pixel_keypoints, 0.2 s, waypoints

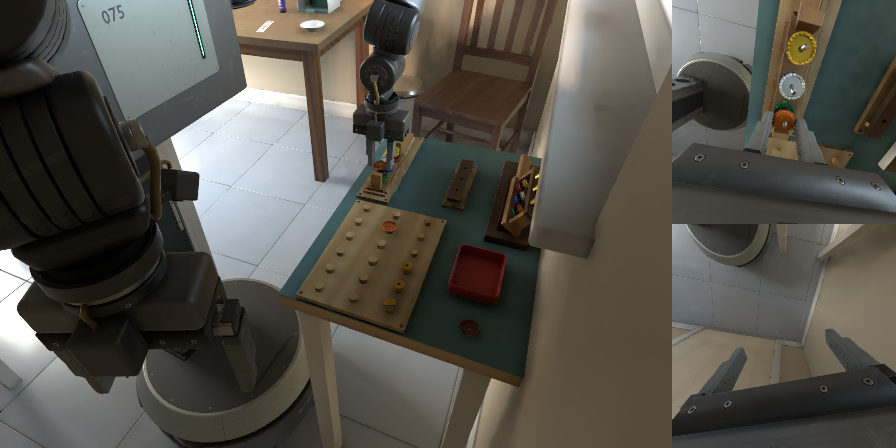R -133 123 348, 5 75 66, 100 -3 -4, 110. L 99 -139 942, 5 75 66, 91 24 -34, 31. Camera 588, -5 -75 -66

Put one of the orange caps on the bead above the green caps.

R281578500 L544336505552412506534406502
